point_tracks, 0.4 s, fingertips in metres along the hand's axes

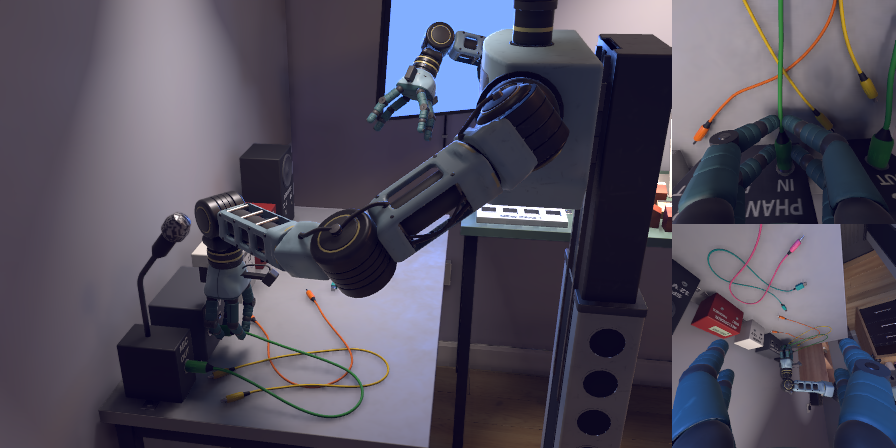R 140 -215 1506, -40 90 -17, 78 24 -57, 112, tips 19 -66 131, 19 66 131, -19 66 131, -19 -66 131. L -182 186 1208, 2 92 40, -26 39 -88, 1, tips 19 5 131, 19 -12 131, -19 -14 131, -19 14 130. Base. Camera 717, -2 -91 -41
0: (419.6, 78.4, 1.527)
1: (374.3, 120.7, 1.544)
2: (424.3, 130.3, 1.468)
3 thumb: (0.019, -0.066, 0.131)
4 index: (0.019, 0.066, 0.131)
5 middle: (-0.019, 0.066, 0.131)
6 ring: (-0.019, -0.066, 0.131)
10: (225.7, 267.8, 1.160)
11: (229.3, 331.4, 1.199)
12: (234.0, 325.1, 1.218)
13 thumb: (0.019, 0.005, 0.131)
14 index: (0.019, -0.012, 0.131)
15 middle: (-0.019, -0.014, 0.131)
16 ring: (-0.019, 0.014, 0.130)
base: (0.000, 0.000, 0.000)

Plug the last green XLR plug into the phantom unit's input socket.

0: (419.8, 78.4, 1.527)
1: (374.5, 120.7, 1.544)
2: (424.6, 130.3, 1.468)
10: (219.9, 267.4, 1.161)
11: (223.4, 330.8, 1.201)
12: (228.0, 324.7, 1.218)
13 thumb: (0.019, -0.021, 0.114)
14 index: (0.019, 0.025, 0.105)
15 middle: (-0.019, 0.022, 0.107)
16 ring: (-0.019, -0.021, 0.108)
